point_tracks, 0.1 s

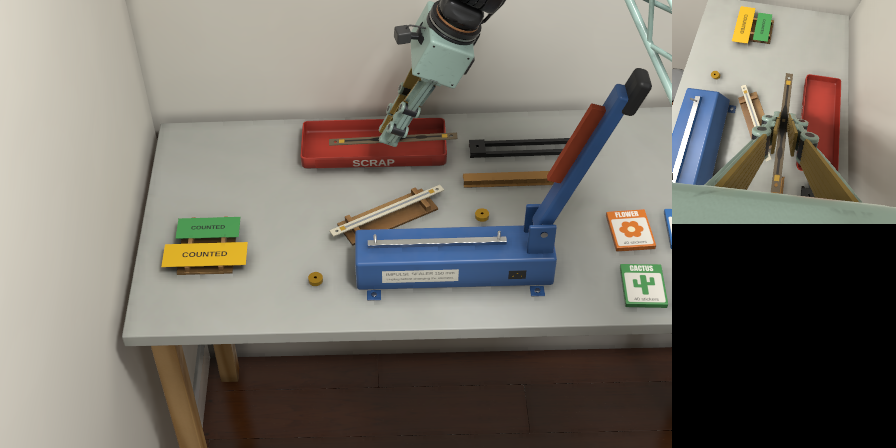R 101 -170 2012, -38 65 66, 2 -71 70, 15. Base. Camera 1486, -5 -69 -72
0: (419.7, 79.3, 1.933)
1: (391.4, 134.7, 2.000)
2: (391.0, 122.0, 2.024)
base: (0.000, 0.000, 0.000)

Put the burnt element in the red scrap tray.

0: (410.0, 70.5, 1.973)
1: (381.4, 123.2, 2.043)
2: (381.3, 111.9, 2.065)
